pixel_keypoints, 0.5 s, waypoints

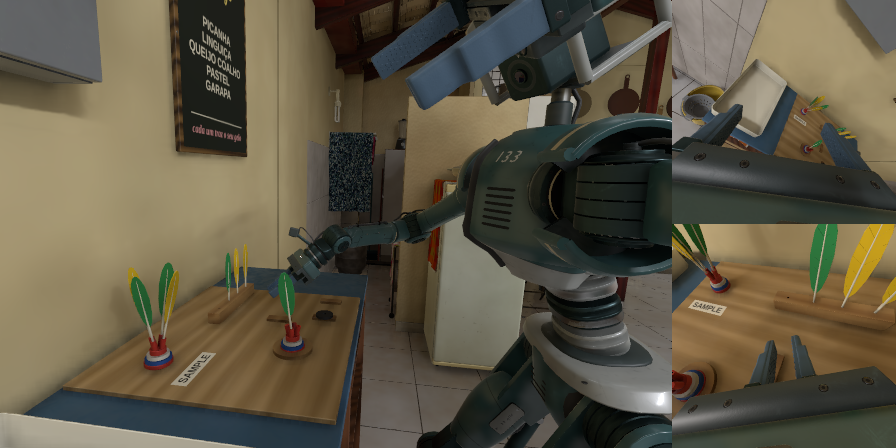R -160 168 883, -78 62 -12, -33 -23 92, 22. L 51 -112 251, -82 52 23, -8 -51 86, 110. Base. Camera 396, 3 -99 -16

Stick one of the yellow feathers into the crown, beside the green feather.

R452551585415590598417583596 L728117500 B500500500
